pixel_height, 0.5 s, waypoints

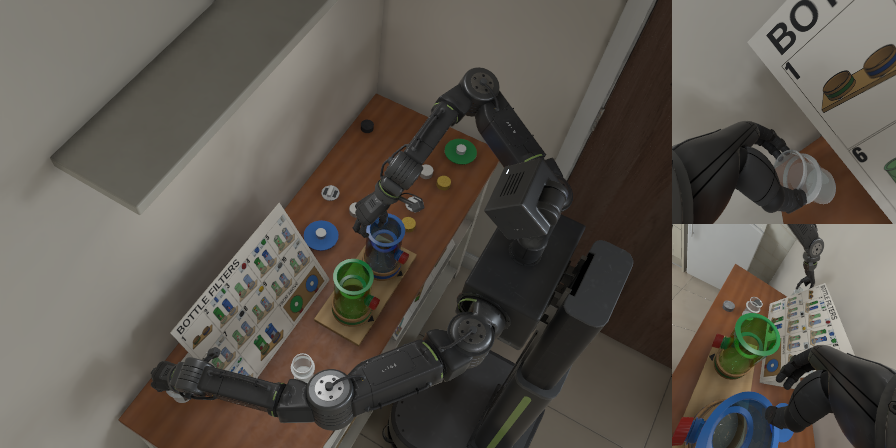R 97 1455 895, 9 99 9, -88 12 -46, 30, tips 13 18 104, 20 61 105, 5 60 105, -8 34 55, -18 32 50. L -369 1557 536, 0 100 0, 91 0 -42, 44, tips 13 -10 104, 20 -66 105, 6 -67 105, -8 -35 48, -18 -35 43. Base. Camera 1704, 0 85 53, 100 0 0

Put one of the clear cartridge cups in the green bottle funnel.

R378206252497505503500t500499500i499500501m500500500r500500500l500500500 L185380182500516500485t501487499i499506499m500507498r499500499l500500500 B500500500
